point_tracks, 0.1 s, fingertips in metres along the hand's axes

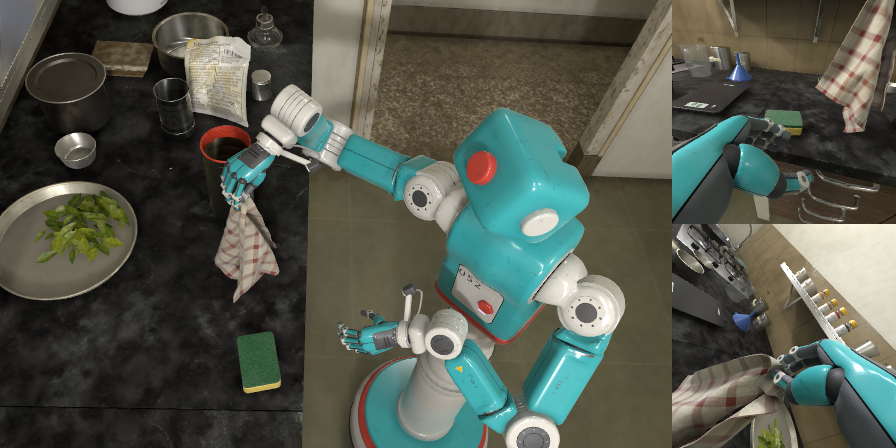R -147 -34 913, -34 76 55, -59 28 -75, 0, tips 11 34 79, 15 40 83, 3 37 82, -8 33 81, -18 35 72. L 30 162 1000, -51 -23 83, 82 -43 38, 36, tips 10 -8 82, 14 -54 83, 3 -54 83, -8 -55 80, -19 -56 72. Camera 1004, 7 -59 -80
0: (260.0, 134.7, 0.847)
1: (243.6, 199.1, 0.920)
2: (234.3, 202.5, 0.905)
3 thumb: (0.011, 0.034, 0.079)
4 index: (0.015, 0.040, 0.083)
5 middle: (0.003, 0.037, 0.082)
6 ring: (-0.008, 0.033, 0.081)
7 little: (-0.018, 0.035, 0.072)
10: (395.4, 348.5, 0.901)
11: (366.1, 311.3, 1.011)
12: (339.2, 327.8, 0.989)
13 thumb: (0.010, -0.008, 0.082)
14 index: (0.014, -0.054, 0.083)
15 middle: (0.003, -0.054, 0.083)
16 ring: (-0.008, -0.055, 0.080)
17 little: (-0.019, -0.056, 0.072)

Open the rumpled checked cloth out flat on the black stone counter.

0: (272.7, 113.1, 0.834)
1: (250.3, 180.3, 0.903)
2: (240.4, 182.1, 0.888)
3 thumb: (0.013, 0.047, 0.070)
4 index: (0.013, 0.026, 0.077)
5 middle: (0.003, 0.033, 0.080)
10: (389.8, 349.4, 0.903)
11: (359.6, 307.7, 1.008)
12: (332.6, 324.1, 0.987)
14 index: (0.014, -0.053, 0.083)
16 ring: (-0.008, -0.054, 0.080)
